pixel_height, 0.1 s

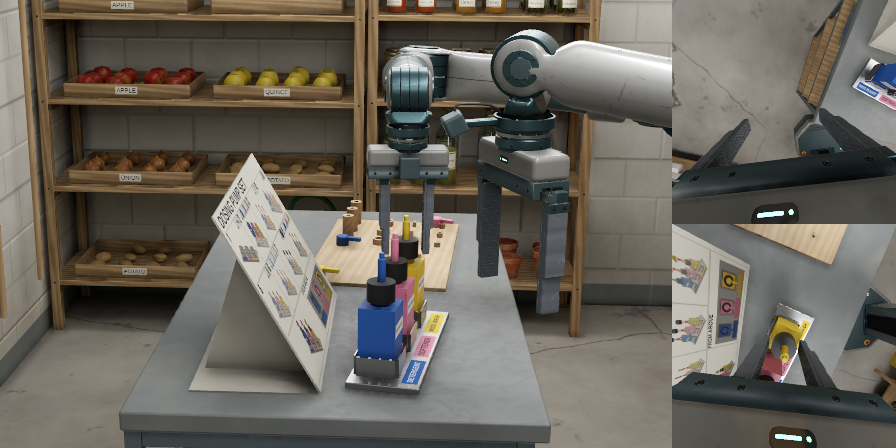R 117 535 1766, 0 100 1, 100 0 3, 54. L 214 425 1250, 0 100 0, -36 0 93, 128. Base. Camera 679, 0 27 96, 100 0 0

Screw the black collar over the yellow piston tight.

R405245144499429499500 L515283254 B500500500
